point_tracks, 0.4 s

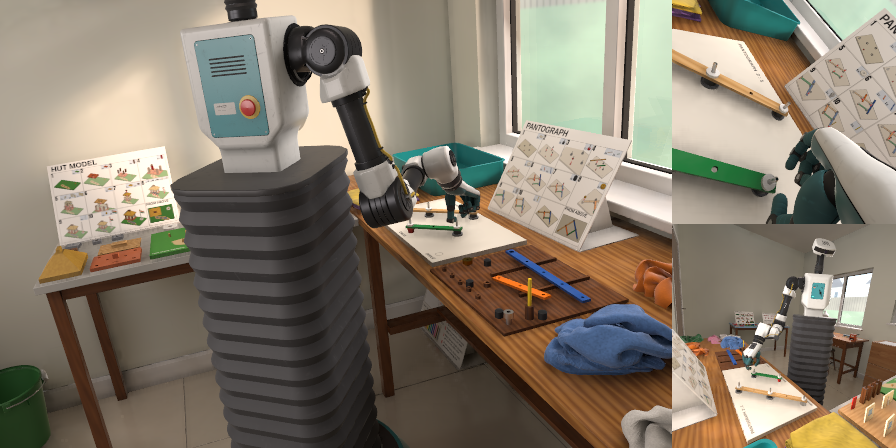R 348 -8 1605, 10 94 32, 69 -30 66, 18, tips 17 24 106, 17 69 108, 6 43 74, -10 40 66, -22 39 60. Base. Camera 634, -12 -93 -34
0: (457.1, 178.9, 1.567)
1: (454.7, 222.0, 1.592)
2: (462.0, 218.2, 1.617)
3: (0.017, 0.024, 0.106)
4: (0.017, 0.069, 0.108)
5: (0.006, 0.043, 0.074)
6: (-0.010, 0.040, 0.066)
7: (-0.022, 0.039, 0.060)
base: (0.000, 0.000, 0.000)

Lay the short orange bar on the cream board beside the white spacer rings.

0: (470.3, 178.9, 1.523)
1: (472.4, 223.5, 1.543)
2: (477.2, 219.0, 1.571)
5: (0.006, 0.043, 0.073)
